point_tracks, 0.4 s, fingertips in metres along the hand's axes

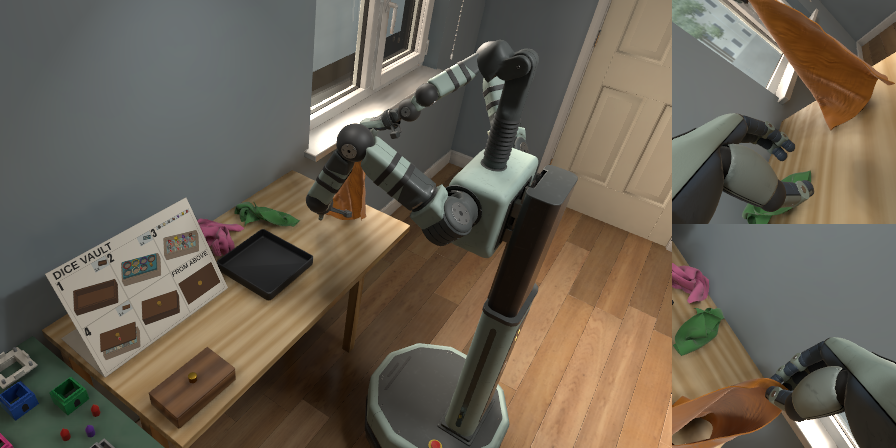R 87 -262 1795, -28 71 65, -89 -45 11, 0, tips 14 36 103, 17 48 105, 3 46 105, -11 43 102. L -48 -40 1741, -10 57 82, 1 82 -57, 34, tips 13 -16 105, 20 -62 105, 5 -63 105, -9 -34 56. Base. Camera 1194, 8 -78 -62
0: (373.3, 112.5, 1.717)
1: (364.2, 144.5, 1.794)
2: (358.7, 141.8, 1.796)
3 thumb: (0.014, 0.036, 0.103)
4 index: (0.017, 0.048, 0.105)
5 middle: (0.003, 0.046, 0.105)
6 ring: (-0.011, 0.043, 0.102)
10: (322.8, 187.0, 1.644)
11: (319.8, 217.3, 1.726)
12: (319.8, 203.8, 1.757)
13 thumb: (0.013, -0.016, 0.105)
14 index: (0.020, -0.062, 0.105)
15 middle: (0.005, -0.063, 0.105)
16 ring: (-0.009, -0.034, 0.056)
base: (0.000, 0.000, 0.000)

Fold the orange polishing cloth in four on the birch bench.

0: (371.5, 101.4, 1.703)
1: (360.9, 133.6, 1.781)
2: (355.4, 130.8, 1.782)
3 thumb: (0.015, 0.047, 0.098)
4 index: (0.017, 0.038, 0.101)
5 middle: (0.003, 0.042, 0.103)
10: (324.2, 189.4, 1.618)
11: (321.2, 218.6, 1.705)
12: (320.5, 204.3, 1.733)
16 ring: (-0.009, -0.034, 0.055)
